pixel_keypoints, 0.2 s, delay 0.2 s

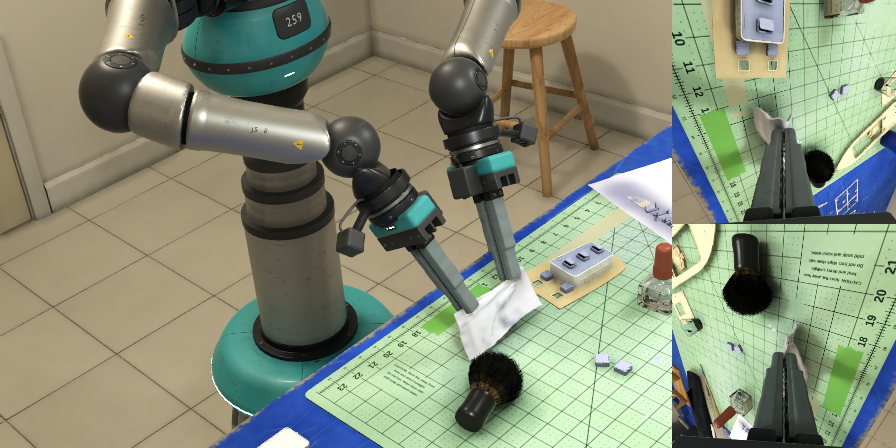R 150 91 1231, 59 78 21, -52 17 84, 2. L 208 55 1272, 27 96 4, 56 -12 -82, 2. Camera 1571, -10 -84 -53

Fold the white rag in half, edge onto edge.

R546516536617621522610627519 L621444534664572517656579514
